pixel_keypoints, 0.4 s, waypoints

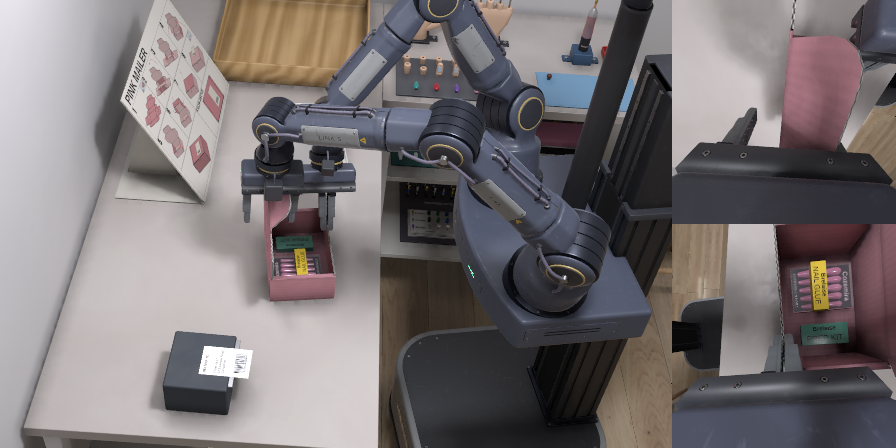R -19 -1 1893, -1 94 35, -99 4 -12, 2. L -126 -17 1762, -11 71 70, 99 0 15, 72. Base. Camera 1393, 5 -71 -71

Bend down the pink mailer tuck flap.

R490415501494500501486500501 L446436517459508517411502513 B500500500
